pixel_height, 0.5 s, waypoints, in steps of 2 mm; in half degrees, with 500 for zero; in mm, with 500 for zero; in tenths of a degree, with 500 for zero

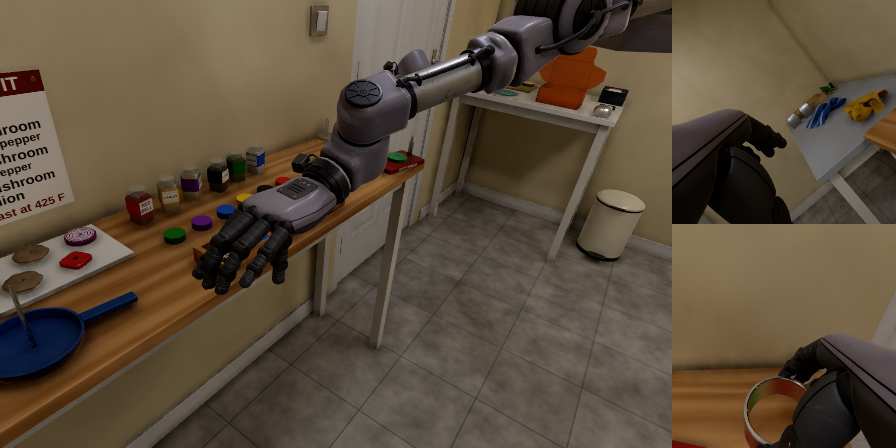R 100 381 1325, -43 86 -26, -52 -1 85, 69, tips 16 8 124, 25 91 125, 5 92 125, -14 85 122, -36 85 109. L -85 322 408, -30 88 -38, 60 48 64, 96, tips 15 12 123, 26 -105 124, 5 -106 125, -16 -106 122, -40 -102 103. Base. Camera 1383, 4 51 86, 100 -8 0

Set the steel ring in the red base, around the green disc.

R358112502500500500485t500521498i499489500m500490499r500499499l500500500 L245273530 B382461585
